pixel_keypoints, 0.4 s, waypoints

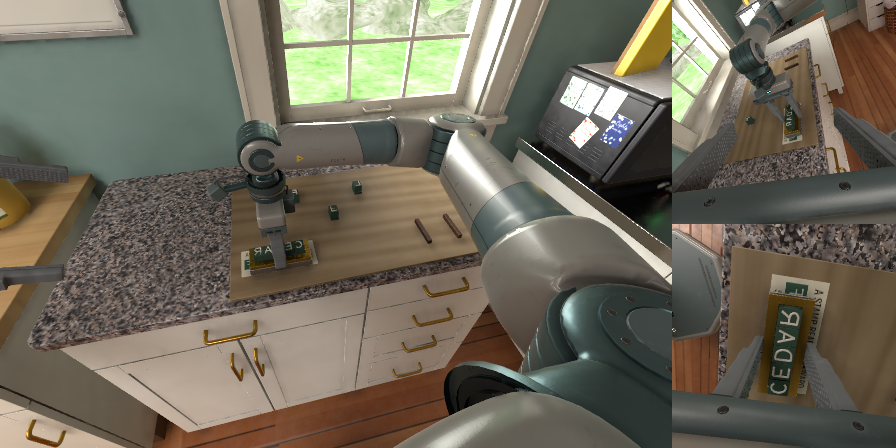R -126 61 663, -1 71 70, -23 -69 69, 54. L -342 -5 360, 76 1 65, 32 86 -39, 128. Base. Camera 549, 0 -72 -70

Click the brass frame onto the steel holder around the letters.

R436484509445560514442528503 L098487508217575507223419506 B500500500
